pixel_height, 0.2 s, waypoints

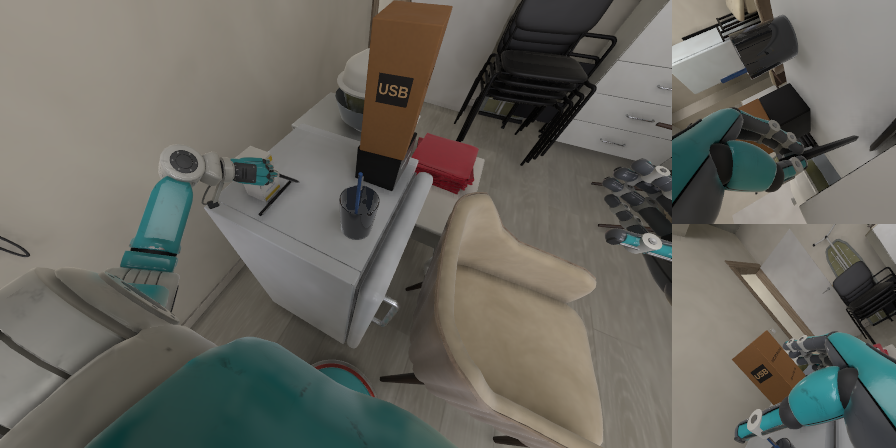R 216 123 109, -76 -16 63, 64 -10 76, 63, tips 10 -8 81, 14 69 82, 3 70 83, -8 70 80, -19 69 68. L -143 329 369, 20 57 79, -97 -1 26, 1, tips 10 -24 82, 15 -33 82, 3 -36 83, -6 -27 40, -14 -27 36. Camera 427, 0 81 58, 100 0 0

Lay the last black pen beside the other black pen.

R629200304 L265190070506511504499t498495498i500500500m500505498r500500500l500500500
